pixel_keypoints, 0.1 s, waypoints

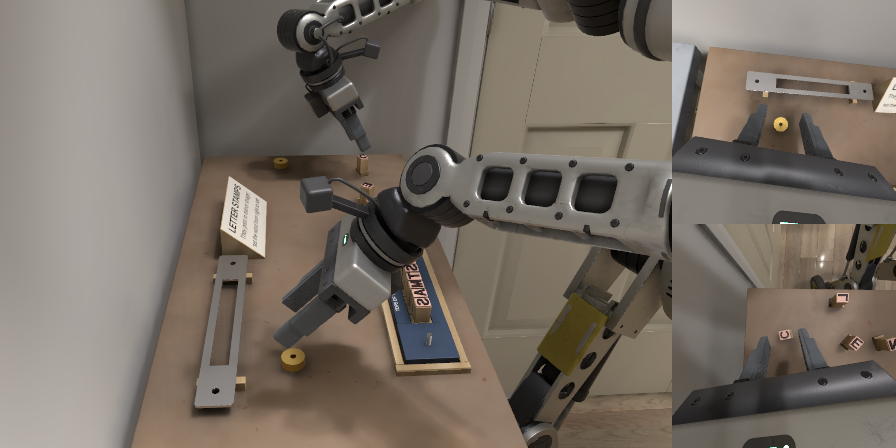R 38 -148 1022, 42 68 60, 34 49 -80, 40. L -45 94 612, -67 61 42, 7 -51 86, 46. Base. Camera 468, 2 -86 -51

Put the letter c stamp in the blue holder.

R492292507516367506528387506 L537532501460606501451668501 B500500500
